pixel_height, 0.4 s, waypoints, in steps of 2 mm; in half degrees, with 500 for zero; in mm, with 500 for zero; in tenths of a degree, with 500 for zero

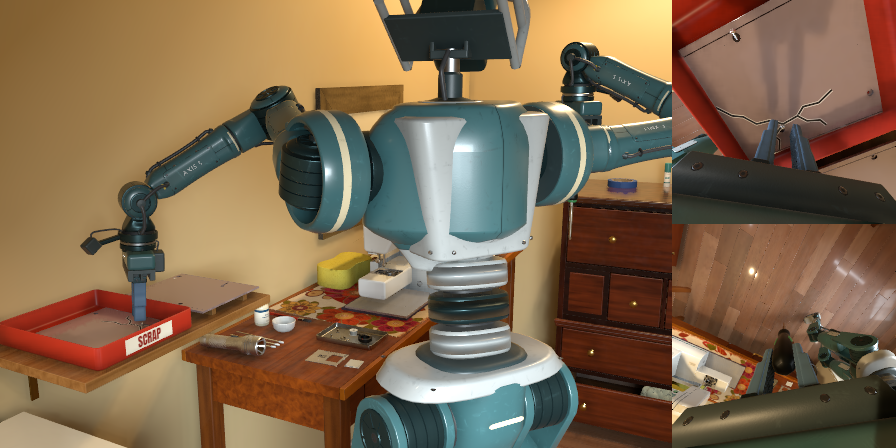R 501 177 1443, 0 100 0, 21 0 -98, 25. L -369 417 1197, -6 100 -2, -37 0 93, 19. Base. Camera 1382, 0 21 98, 100 2 0

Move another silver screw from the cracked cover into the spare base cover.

R573158602500500500475 L138318476 B500500500
